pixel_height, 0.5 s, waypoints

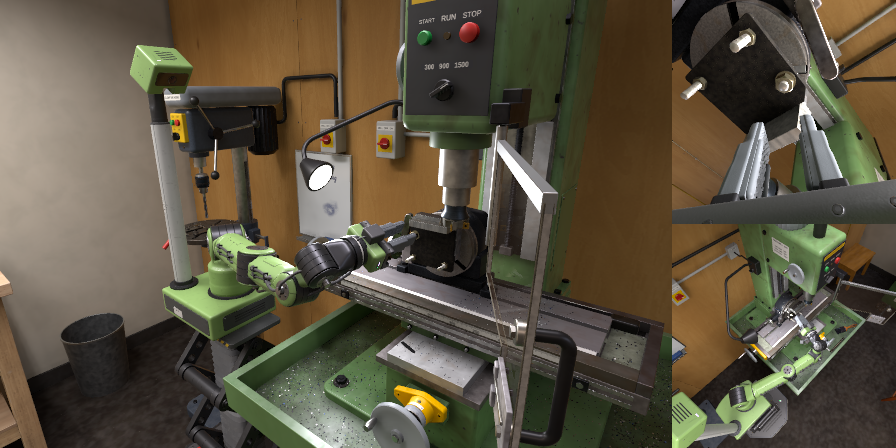R 139 286 816, 82 -7 57, -53 -47 71, 29. Camera 695, -1 30 95, 100 2 0

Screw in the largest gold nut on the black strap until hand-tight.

R399237395408495440500
